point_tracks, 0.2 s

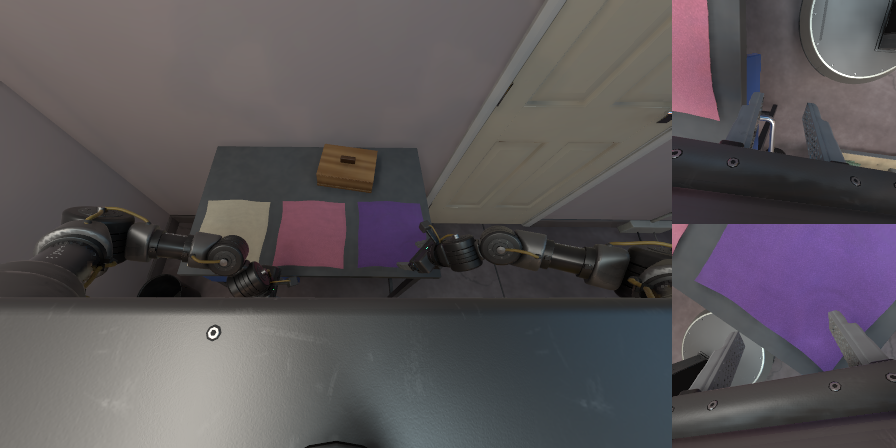R 239 99 771, -30 14 94, 71 -63 32, 88. L -181 209 759, 13 35 93, -14 93 -34, 42. Base. Head 0 63. Camera 1621, 0 -45 -89
0: (435.3, 252.9, 0.658)
1: (398.9, 265.4, 0.753)
2: (419.2, 242.8, 0.788)
10: (262.6, 284.4, 0.648)
11: (275.8, 299.0, 0.749)
12: (280.1, 279.0, 0.769)
base: (0.000, 0.000, 0.000)
head: (0.001, 1.099)

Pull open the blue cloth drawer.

0: (435.2, 252.9, 0.657)
1: (398.9, 265.4, 0.753)
2: (419.2, 242.8, 0.788)
10: (249.8, 299.5, 0.658)
11: (265.3, 307.3, 0.766)
12: (268.7, 288.4, 0.780)
